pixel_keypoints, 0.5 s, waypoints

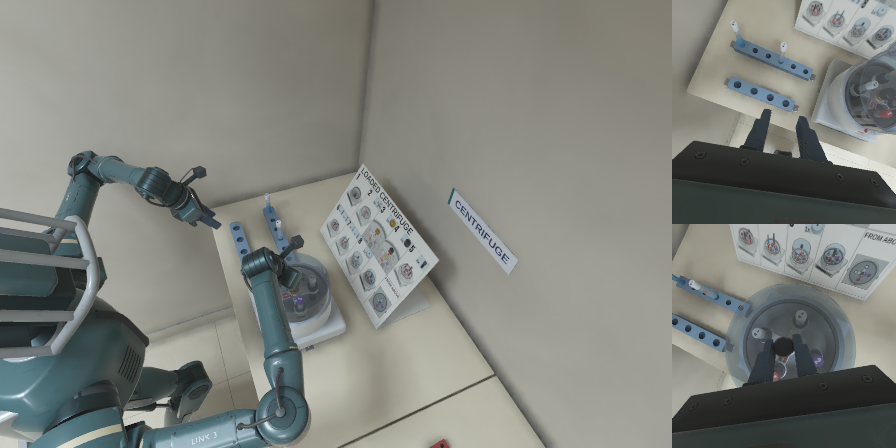R -113 139 1010, 23 25 94, 85 41 -32, 25. L -342 -13 1067, 39 40 83, 52 64 -56, 36. Base. Camera 1050, 3 -67 -75

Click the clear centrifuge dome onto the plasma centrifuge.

R439566498446568501466586494 L346463500 B500500500
